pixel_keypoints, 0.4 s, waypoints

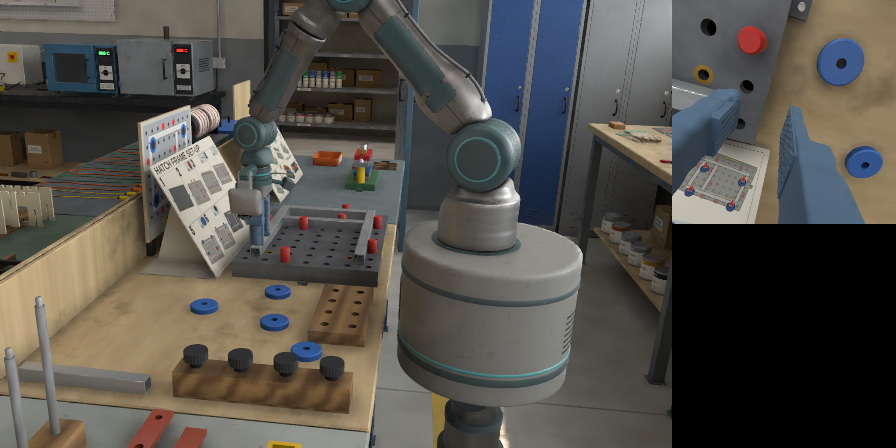R -181 35 1473, -2 95 31, -14 31 -94, 37. Base. Camera 598, 2 -95 -31

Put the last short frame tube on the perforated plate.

R378471404385546407376560404 B500500500
